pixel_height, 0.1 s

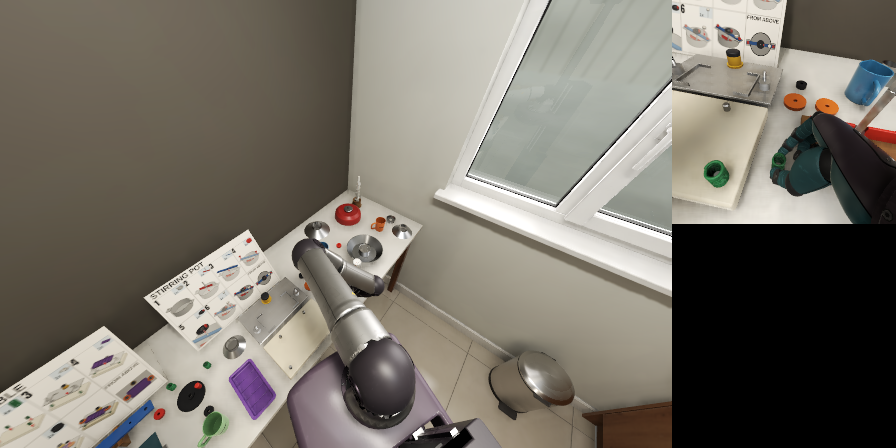R -10 961 455, -37 87 -33, -67 0 74, 8, tips 15 30 125, 16 62 126, 6 43 74, -9 40 66, -21 39 59. Base. Camera 989, 0 71 71, 100 0 0

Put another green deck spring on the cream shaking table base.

R333303028500500500492t500512496i501489495m500500498r499500498l501500497
